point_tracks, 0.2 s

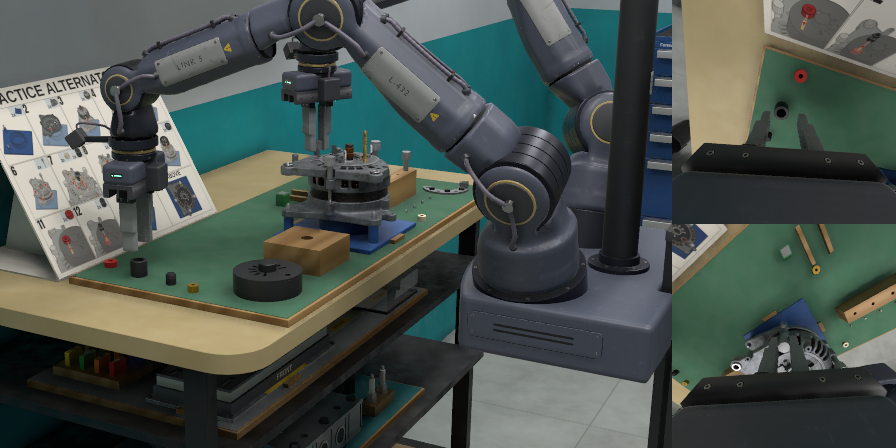R -32 -135 1869, -1 96 28, 82 -16 56, 15. L -289 21 1631, -1 96 28, 28 -27 92, 38. Base. Camera 547, 1 -96 -28
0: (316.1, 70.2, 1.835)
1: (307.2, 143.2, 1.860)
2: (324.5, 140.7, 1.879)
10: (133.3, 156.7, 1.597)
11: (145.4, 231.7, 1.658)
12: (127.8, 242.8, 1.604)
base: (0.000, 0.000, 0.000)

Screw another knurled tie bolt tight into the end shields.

0: (315.7, 70.6, 1.835)
1: (309.7, 142.5, 1.867)
2: (321.6, 142.2, 1.870)
10: (133.3, 156.8, 1.598)
11: (145.3, 231.8, 1.658)
12: (127.7, 243.0, 1.604)
